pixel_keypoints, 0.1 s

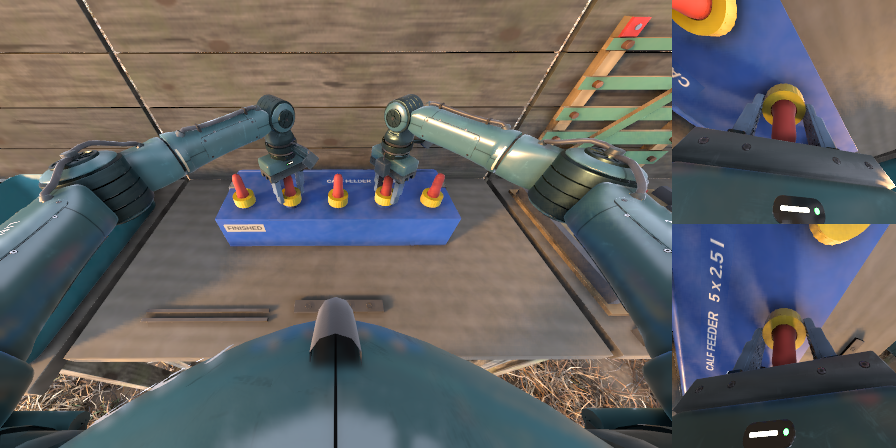R 137 -85 611, 0 67 74, 58 61 -54, 54. L -123 -83 609, -1 67 74, -74 50 -45, 54. Base. Head 0 48. Camera 555, 0 -67 -74

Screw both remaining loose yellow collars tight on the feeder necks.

R558393502542442502555464501 L447393502442458511465447491 E500499
